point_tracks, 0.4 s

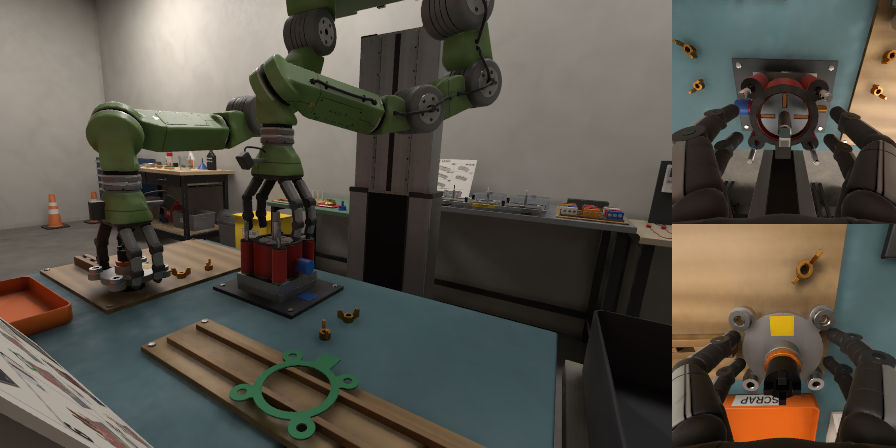R -381 87 622, -3 98 20, 83 14 -54, 96, tips 19 -56 146, 18 56 146, -18 56 147, -18 -56 147. L -109 5 632, -3 98 20, -83 -14 54, 101, tips 19 59 146, 18 -58 147, -18 -58 147, -18 58 147. Base. Camera 263, 3 -98 -20
0: (123.4, 206.0, 0.598)
1: (114.4, 263.8, 0.654)
2: (146.2, 277.2, 0.591)
3: (0.019, -0.056, 0.146)
4: (0.018, 0.056, 0.146)
5: (-0.018, 0.056, 0.147)
6: (-0.018, -0.056, 0.147)
10: (276.6, 160.8, 0.608)
11: (254.4, 221.3, 0.665)
12: (302.1, 230.4, 0.599)
13: (0.019, 0.059, 0.146)
14: (0.018, -0.058, 0.147)
15: (-0.018, -0.058, 0.147)
16: (-0.018, 0.058, 0.147)
base: (0.000, 0.000, 0.000)

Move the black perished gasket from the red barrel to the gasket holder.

0: (123.5, 206.1, 0.598)
1: (114.4, 263.7, 0.654)
2: (146.3, 277.2, 0.591)
3: (0.019, -0.057, 0.146)
4: (0.018, 0.057, 0.146)
5: (-0.018, 0.057, 0.147)
6: (-0.018, -0.056, 0.146)
10: (277.0, 170.1, 0.612)
11: (254.6, 229.5, 0.669)
12: (302.1, 239.5, 0.603)
14: (0.018, -0.059, 0.147)
